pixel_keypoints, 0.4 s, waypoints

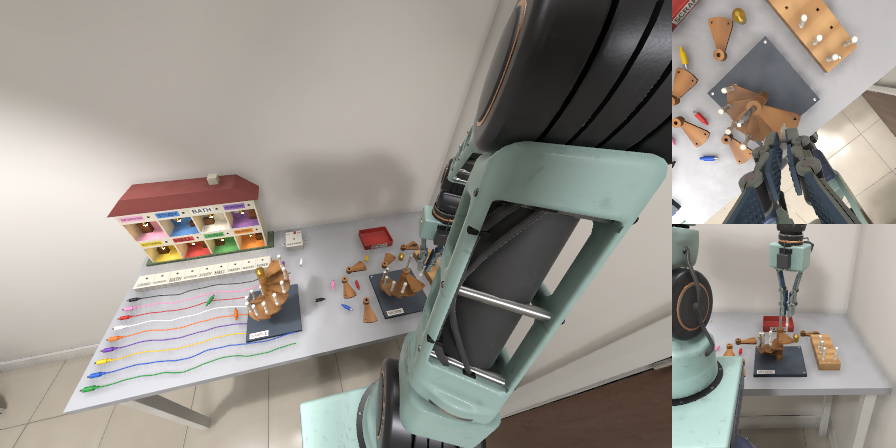R 254 114 639, 0 74 67, 97 17 -19, 8. Base. Camera 728, 0 -74 -67

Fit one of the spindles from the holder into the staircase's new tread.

R596526487580568486587570489 B500500500
